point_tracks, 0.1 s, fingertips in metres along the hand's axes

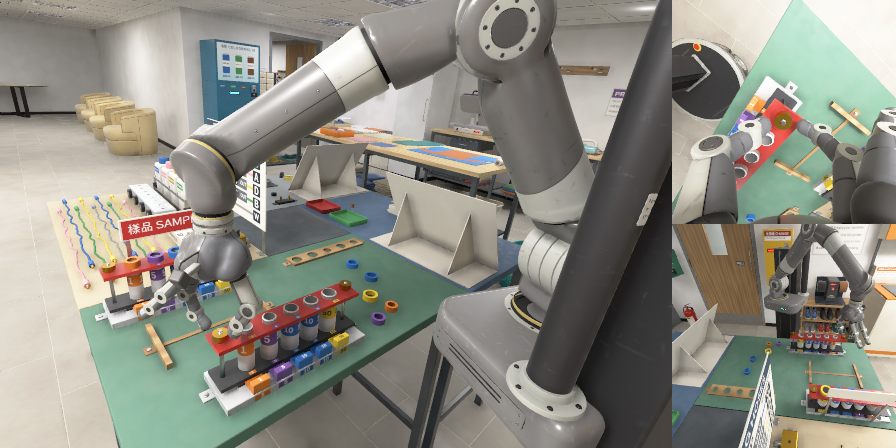R -201 169 603, -8 93 37, -96 -17 22, 34, tips 0 -30 176, 30 122 159, 0 28 178, -30 122 160. Base. Camera 1347, 8 -93 -37
0: (214.8, 259.6, 0.559)
1: (232.3, 325.1, 0.597)
2: (204.4, 318.0, 0.609)
3 thumb: (0.000, -0.030, 0.176)
4 index: (0.030, 0.122, 0.159)
5 middle: (0.000, 0.028, 0.178)
6 ring: (-0.030, 0.122, 0.160)
base: (0.000, 0.000, 0.000)

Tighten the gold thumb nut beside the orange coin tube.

0: (215.3, 259.5, 0.559)
1: (232.6, 325.1, 0.597)
2: (204.7, 317.9, 0.609)
3 thumb: (0.000, -0.029, 0.176)
4 index: (0.030, 0.125, 0.157)
5 middle: (0.000, 0.027, 0.178)
6 ring: (-0.030, 0.126, 0.155)
